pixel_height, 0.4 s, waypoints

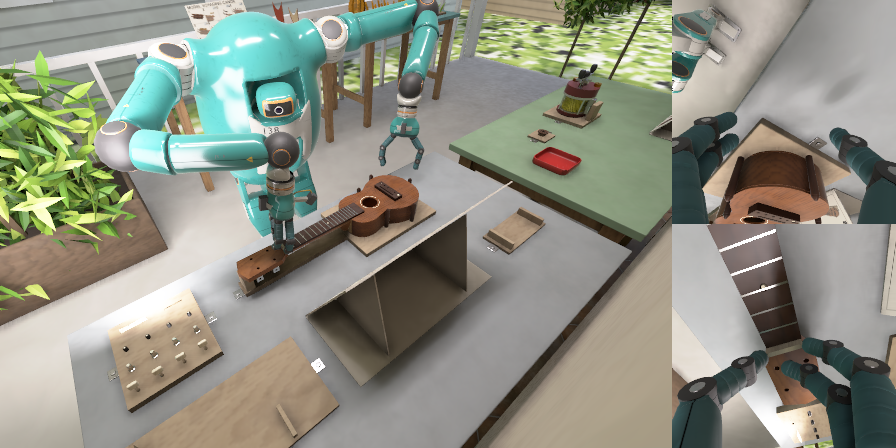R -153 558 539, -15 98 -13, 40 -6 -91, 22, tips 0 -24 145, 12 25 147, -12 4 145. L 191 586 918, -8 96 -27, 95 0 -30, 89, tips 0 54 145, 12 -53 147, -12 -53 147. Base. Camera 646, -2 68 73, 100 3 0

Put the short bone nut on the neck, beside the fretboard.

R278243083500500500486t500503499i500495499m500500500 L399162059500500500499t500500500i500500500m500500500
